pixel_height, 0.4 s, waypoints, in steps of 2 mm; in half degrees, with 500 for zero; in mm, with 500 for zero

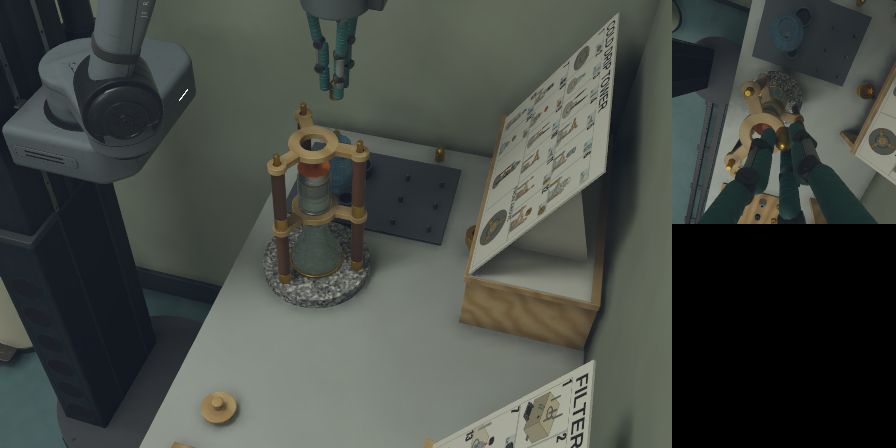R 0 706 990, 0 100 1, 72 0 69, 19. Camera 1852, 0 72 70, 100 0 0

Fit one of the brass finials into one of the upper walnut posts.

R360117561499500499493
